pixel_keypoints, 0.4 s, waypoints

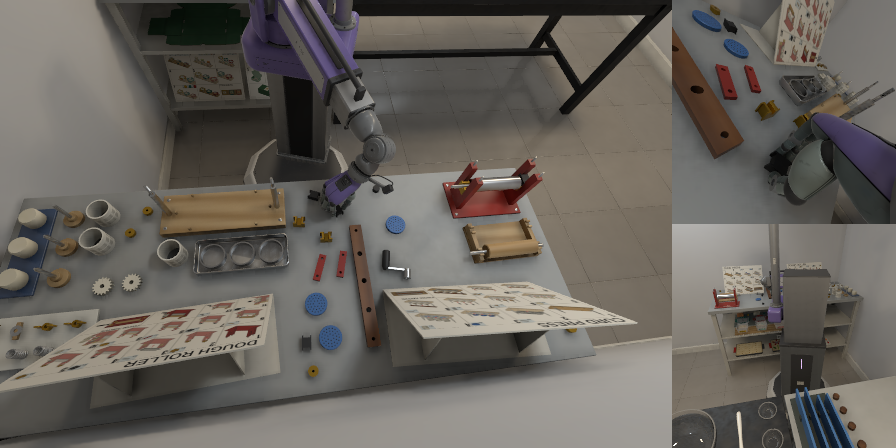R 5 -43 941, -7 43 90, -88 41 -26, 25, tips 15 27 122, 21 66 123, 4 67 123, -13 67 119, -28 68 108. Base. Camera 1705, 7 -43 -90

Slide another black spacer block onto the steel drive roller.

R504445500504475497497479503t501514496i499489497m500494499r500492500l500494500 B500500500
